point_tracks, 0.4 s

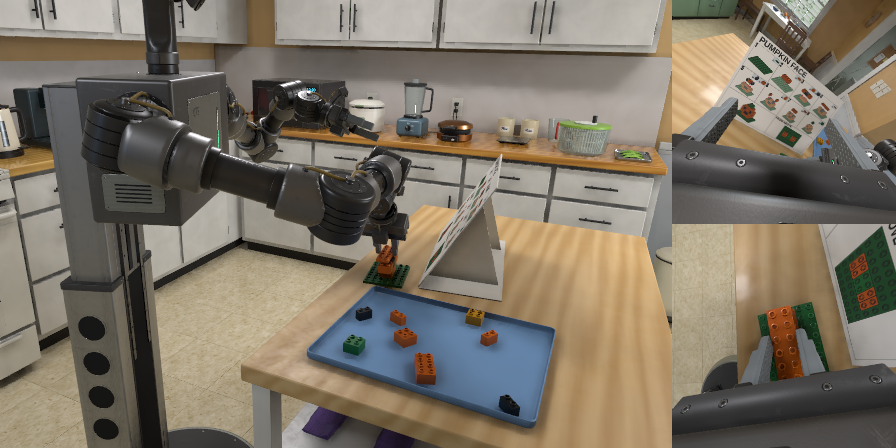R 126 62 1284, 15 63 76, 95 12 -29, 31. L 102 -261 1463, 89 39 -22, -20 -10 -97, 110. Camera 537, 2 -95 -32
0: (381.9, 217.1, 1.193)
1: (375.8, 246.7, 1.292)
2: (395.9, 249.4, 1.277)
10: (333.2, 116.2, 1.490)
11: (367.8, 124.3, 1.400)
12: (373.9, 136.8, 1.527)

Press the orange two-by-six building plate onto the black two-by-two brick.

0: (384.3, 218.1, 1.192)
1: (383.6, 248.5, 1.286)
2: (391.6, 249.6, 1.281)
10: (333.0, 116.2, 1.491)
11: (367.7, 124.3, 1.400)
12: (373.8, 136.8, 1.527)
